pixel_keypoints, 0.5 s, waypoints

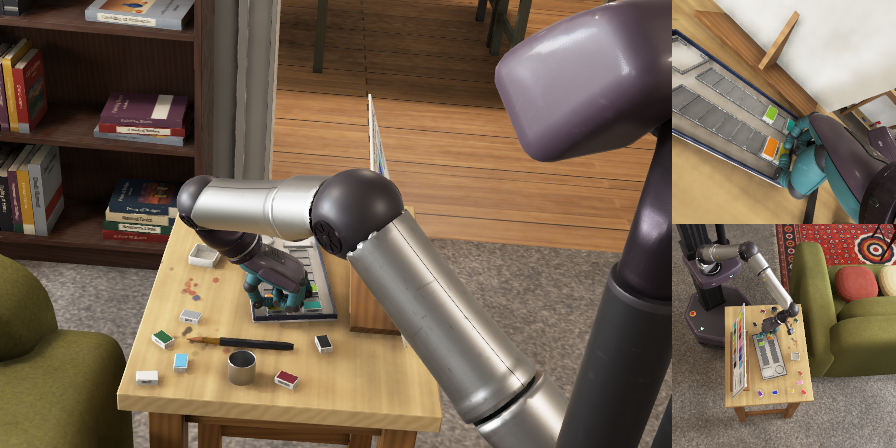R -91 136 1318, -8 84 53, 99 0 15, 1, tips 17 35 102, 19 58 103, 7 44 71, -10 41 63, -21 39 57. Base. Camera 818, 9 -85 -52

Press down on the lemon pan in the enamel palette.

R443525497431622496447621497t500497504i499503504m500500499r500500500l500501500 B500500500
